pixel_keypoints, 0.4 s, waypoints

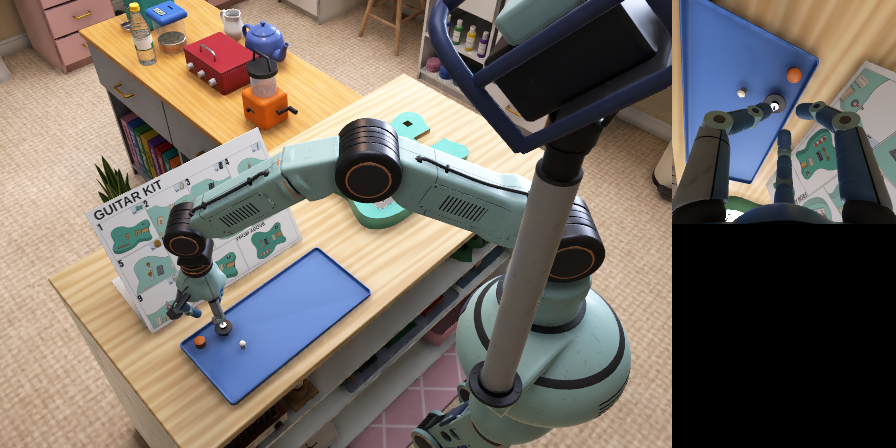R -261 180 1205, -1 67 74, -61 -59 53, 33, tips 0 -25 147, 21 12 146, -21 13 147. Base. Camera 1105, 1 -68 -74

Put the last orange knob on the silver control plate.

R350602501366664503354642499t500500500i500501500m500500500
